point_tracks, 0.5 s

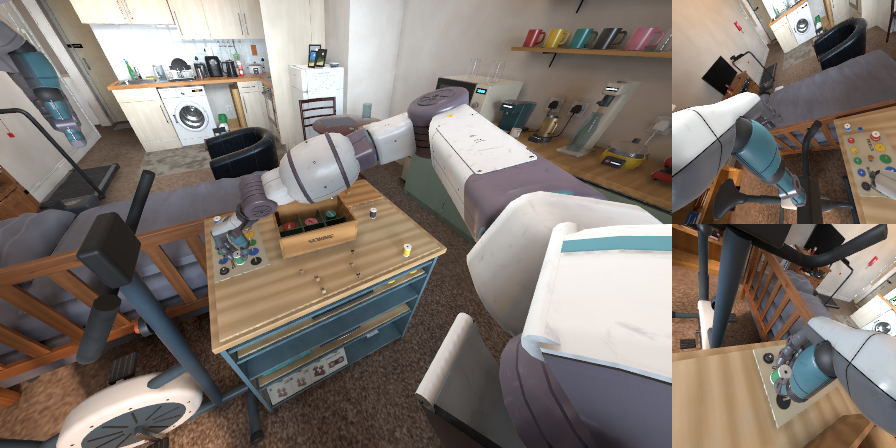R -309 94 704, 0 77 64, -95 -20 24, 18, tips 21 38 153, 34 76 154, 9 77 154. L -491 -178 413, 0 76 65, 73 44 -52, 119, tips 22 14 152, 30 -130 154, 6 -130 154. Camera 621, 0 -77 -64
0: (224.8, 223.7, 0.628)
1: (241.9, 254.5, 0.700)
2: (231.6, 251.6, 0.709)
3: (0.021, 0.038, 0.153)
4: (0.034, 0.076, 0.154)
5: (0.009, 0.077, 0.154)
10: (7.8, 43.5, 0.336)
11: (73.7, 135.8, 0.377)
12: (65.0, 119.2, 0.449)
13: (0.022, 0.014, 0.152)
14: (0.030, -0.130, 0.154)
15: (0.006, -0.130, 0.154)

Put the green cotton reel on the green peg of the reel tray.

0: (233.5, 198.5, 0.707)
1: (245.9, 228.3, 0.779)
2: (241.2, 226.0, 0.789)
3: (0.022, 0.046, 0.151)
4: (0.033, 0.072, 0.153)
5: (0.009, 0.072, 0.153)
10: (8.4, 43.2, 0.336)
11: (74.1, 135.5, 0.378)
12: (65.4, 119.0, 0.450)
